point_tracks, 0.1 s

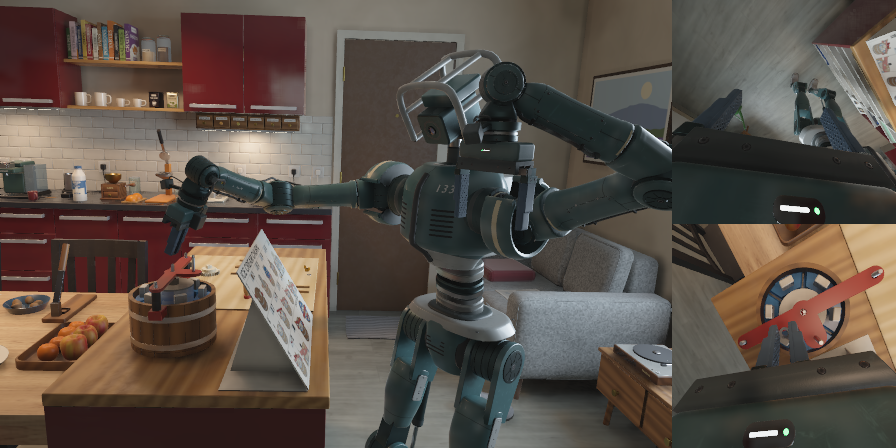R -397 60 1193, -42 87 27, 23 -18 96, 14. L 251 -13 804, -3 98 20, -58 -18 80, 110. Base. Camera 564, 3 -98 -20
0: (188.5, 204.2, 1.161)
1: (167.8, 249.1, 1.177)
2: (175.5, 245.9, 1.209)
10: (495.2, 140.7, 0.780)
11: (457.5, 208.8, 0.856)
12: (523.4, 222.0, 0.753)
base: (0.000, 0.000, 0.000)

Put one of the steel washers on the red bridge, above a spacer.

0: (182.6, 207.2, 1.110)
1: (162.0, 253.3, 1.132)
2: (166.9, 251.2, 1.152)
10: (495.3, 140.6, 0.781)
11: (457.5, 208.6, 0.856)
12: (523.4, 221.9, 0.753)
